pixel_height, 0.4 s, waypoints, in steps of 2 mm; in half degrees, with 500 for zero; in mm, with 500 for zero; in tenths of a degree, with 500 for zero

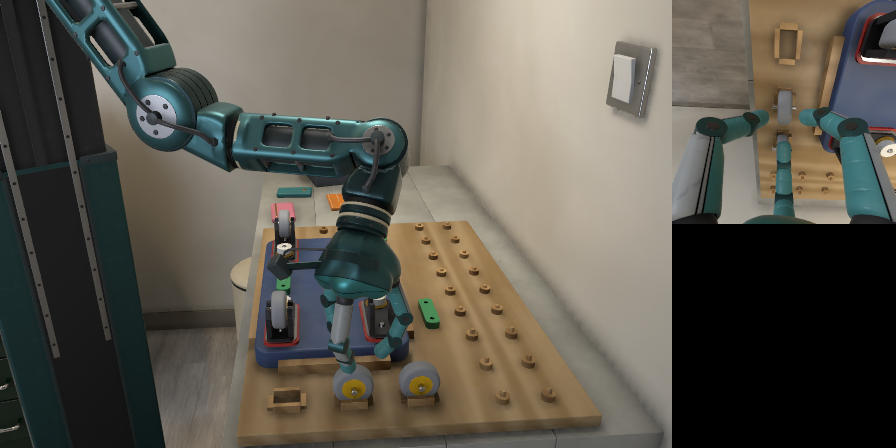R 20 425 596, -1 100 0, 40 0 92, 41, tips 0 -29 152, 25 14 152, -25 14 152. Base. Camera 1323, -1 40 92, 100 1 0

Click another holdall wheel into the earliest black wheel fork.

R359367434500506499501t500500500i500500500m500500500 B500500500
